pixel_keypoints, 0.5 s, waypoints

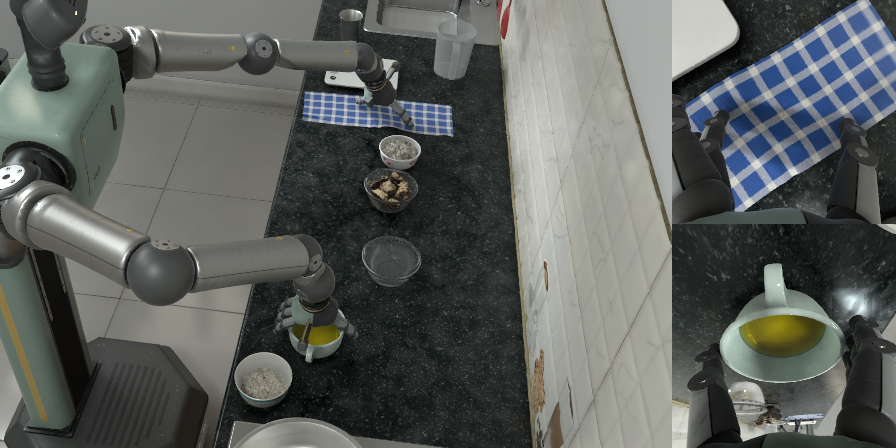R -42 217 1637, -1 48 88, -98 -18 9, 126, tips 0 -81 142, 23 79 145, 0 79 143, -23 79 144. L 154 -325 2259, 29 38 88, 74 50 -45, 126, tips 0 76 145, 23 -102 129, 0 -72 148, -23 -99 132. Camera 1345, 6 -72 -69

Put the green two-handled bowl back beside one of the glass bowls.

R478619500511661501448643500t500512503i500479502m500485504r500481503 L543282464573333465534301466t500500500i500500501m500498499r500496497
